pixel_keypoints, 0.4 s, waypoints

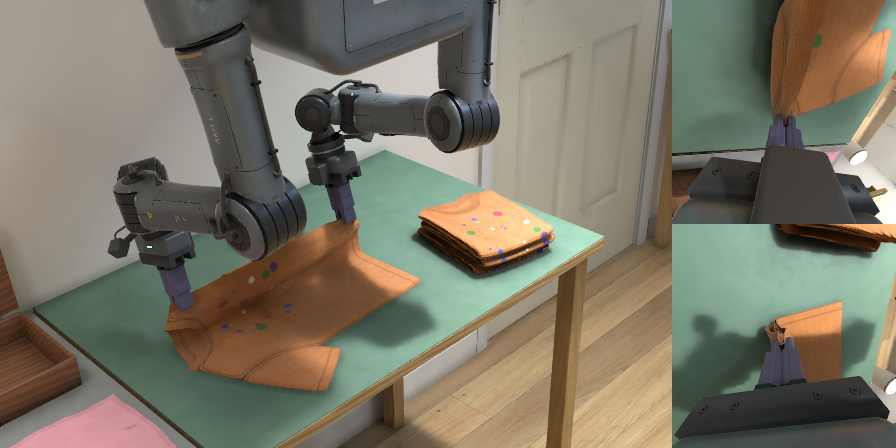R 19 -15 1846, 26 93 28, 66 4 -75, 5. L -254 127 1615, 25 93 27, 66 4 -75, 5. Base. Camera 973, -5 -87 -49

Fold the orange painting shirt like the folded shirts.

R480409521494497517505496514 L314525523343624516334623519
